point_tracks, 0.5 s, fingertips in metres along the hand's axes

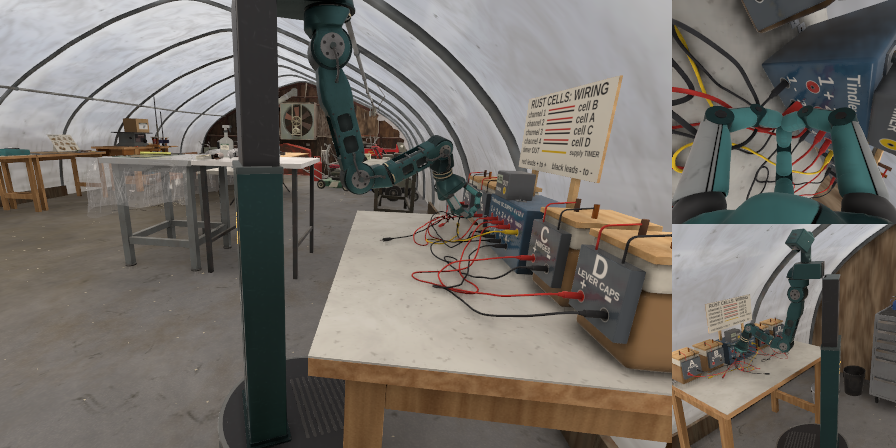R 431 -26 1056, 61 79 -7, 25 -27 -93, 1, tips 0 -11 137, 5 3 134, -9 5 137. Base. Camera 327, 2 -97 -25
0: (448.0, 184.9, 1.064)
1: (469.9, 215.7, 1.066)
2: (474.2, 213.7, 1.047)
3 thumb: (0.000, -0.011, 0.137)
4 index: (0.005, 0.003, 0.134)
5 middle: (-0.009, 0.005, 0.137)
base: (0.000, 0.000, 0.000)

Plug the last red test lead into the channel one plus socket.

0: (448.8, 185.0, 1.064)
1: (470.9, 215.6, 1.066)
2: (474.9, 213.8, 1.047)
3 thumb: (0.000, -0.004, 0.132)
4 index: (0.000, 0.000, 0.131)
5 middle: (0.000, 0.000, 0.131)
